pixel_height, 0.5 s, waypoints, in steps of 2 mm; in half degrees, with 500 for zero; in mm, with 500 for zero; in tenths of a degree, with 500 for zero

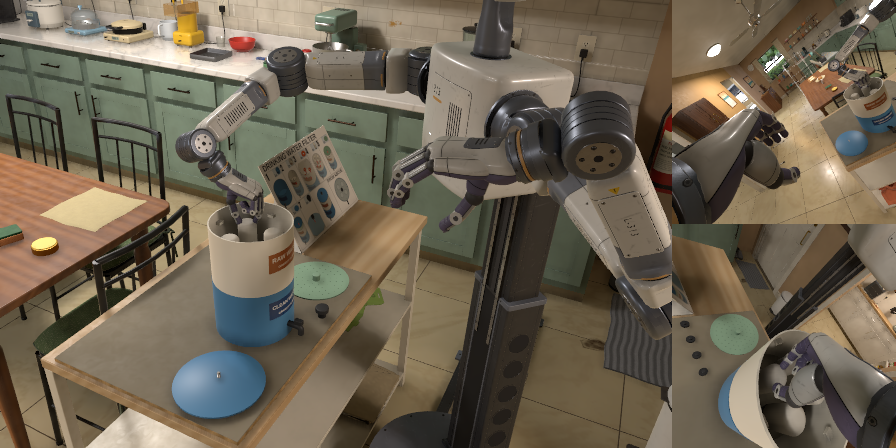R -196 685 1240, -1 100 0, 99 1 13, 13, tips 13 28 124, 15 67 125, 7 44 74, -10 40 66, -21 39 60. L 125 344 664, -37 91 17, 82 41 -39, 50, tips 15 -14 125, 21 -79 125, 4 -79 125, -13 -80 121, -27 -82 110. Base. Camera 1776, 1 49 87, 100 -3 0

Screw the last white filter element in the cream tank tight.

R246219542501633499487t503508499i501493499m500500497r500500497l501500497 L424206716500500500499t500500500i500500500m500500500r500500500l500500500 B500500500
